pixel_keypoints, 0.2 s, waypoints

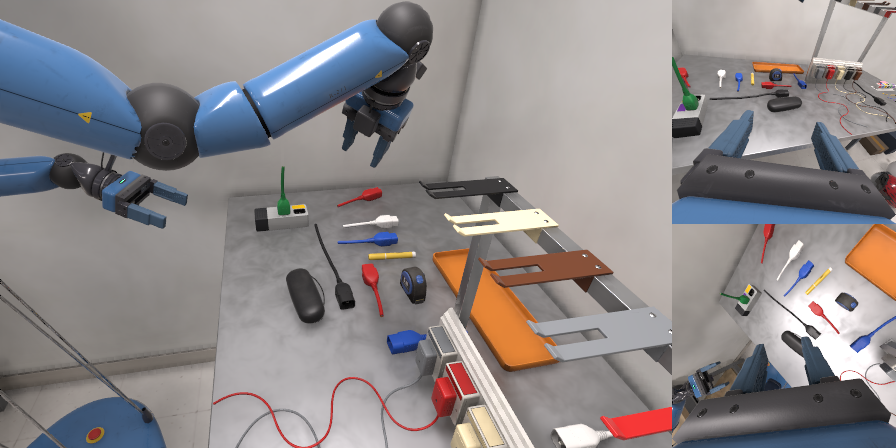R 48 -131 697, -17 51 84, 84 52 -14, 48. L -351 -32 838, 93 35 5, -16 55 -82, 82. Base. Camera 1441, 1 -83 -56

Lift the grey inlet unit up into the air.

R545311502511374501543402502 L283446501324496501347459501 B522491519
